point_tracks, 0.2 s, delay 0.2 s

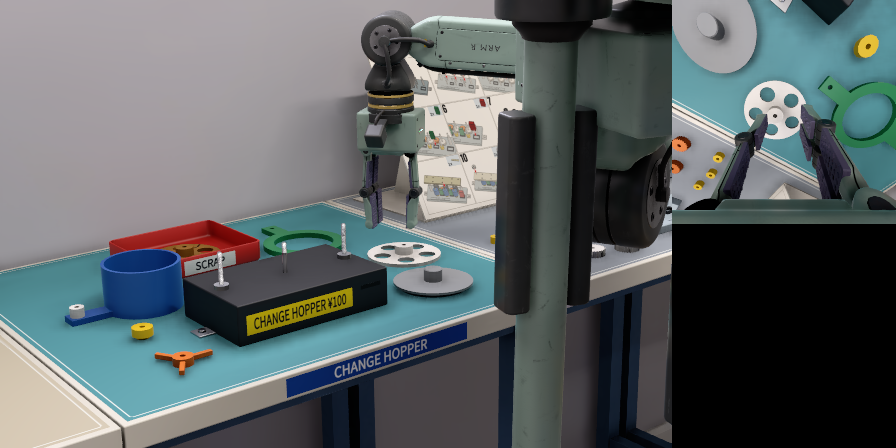R 80 -15 1541, 3 96 28, -94 -7 33, 42. Base. Camera 479, -3 -96 -28
0: (390.2, 128.5, 1.507)
1: (412.9, 213.9, 1.531)
2: (370.8, 211.1, 1.552)
base: (0.000, 0.000, 0.000)

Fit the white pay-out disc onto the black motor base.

0: (400.0, 137.3, 1.510)
1: (422.8, 222.3, 1.533)
2: (380.6, 219.6, 1.554)
